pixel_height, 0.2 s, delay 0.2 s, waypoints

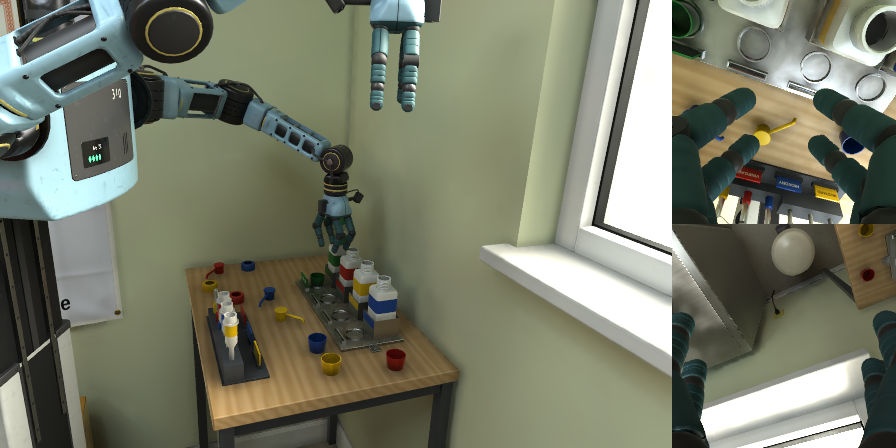R 73 40 670, 0 100 0, 7 0 100, 112, tips 19 -66 131, 19 66 131, -19 66 131, -19 -66 131. L 10 447 1217, 0 100 1, 63 0 -77, 36, tips 19 26 131, 19 -26 131, -19 -26 130, -19 26 131. Base. Camera 642, 1 31 95, 100 -4 0

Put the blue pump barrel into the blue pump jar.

R391096601500500500500 L295257195499444500501t500500501i500500501m500500501r500500501 B500500500
